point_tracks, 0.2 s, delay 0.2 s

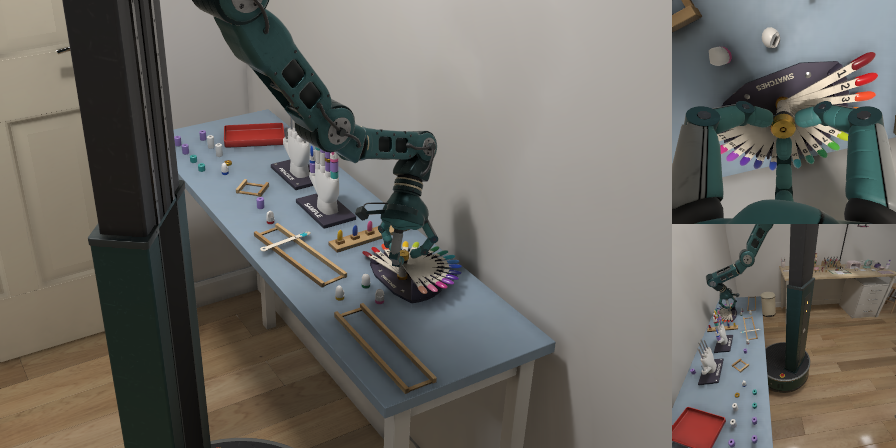R 143 74 1927, 0 86 51, 36 -48 80, 28, tips 0 -22 137, 19 11 136, -20 11 136. Base. Camera 1870, -1 -86 -50
0: (404.1, 208.6, 1.865)
1: (398.6, 263.4, 1.907)
2: (405.4, 251.9, 1.946)
3: (0.000, -0.022, 0.137)
4: (0.019, 0.011, 0.136)
5: (-0.020, 0.011, 0.136)
base: (0.000, 0.000, 0.000)

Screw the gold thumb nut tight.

0: (404.0, 208.7, 1.865)
1: (408.9, 262.9, 1.909)
2: (395.0, 252.6, 1.943)
5: (-0.019, 0.011, 0.136)
